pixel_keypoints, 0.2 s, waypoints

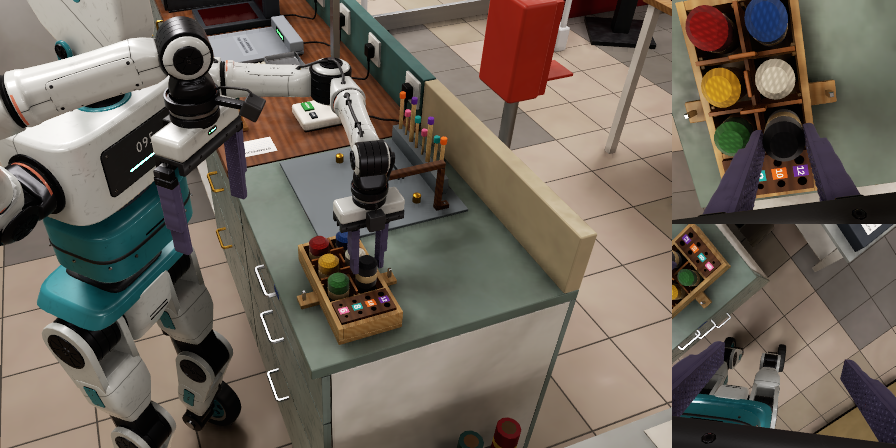R -179 -12 951, 1 76 64, -45 58 -68, 128. L 63 80 1340, 0 76 64, 94 -22 26, 43. Base. Camera 1024, -1 -76 -64

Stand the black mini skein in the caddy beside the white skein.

R365383500 L530504512542565511516574512 B500500500
